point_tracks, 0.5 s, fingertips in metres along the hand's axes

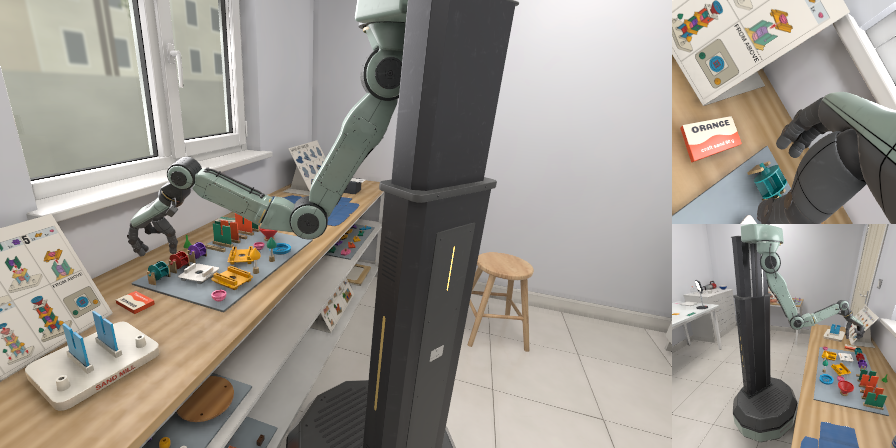R -517 71 1051, -1 84 54, -100 0 -1, 66, tips 19 13 149, 31 98 150, 8 99 150, -13 48 79. Base. Camera 595, 4 -94 -35
0: (145.0, 212.0, 0.985)
1: (171.4, 247.6, 1.051)
2: (141.6, 247.5, 1.050)
3 thumb: (0.019, 0.013, 0.149)
4 index: (0.031, 0.098, 0.150)
5 middle: (0.008, 0.099, 0.150)
6 ring: (-0.013, 0.048, 0.079)
base: (0.000, 0.000, 0.000)

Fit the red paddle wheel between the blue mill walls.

0: (159.3, 203.2, 1.095)
1: (181.9, 238.8, 1.138)
2: (160.1, 236.1, 1.165)
4 index: (0.030, 0.098, 0.150)
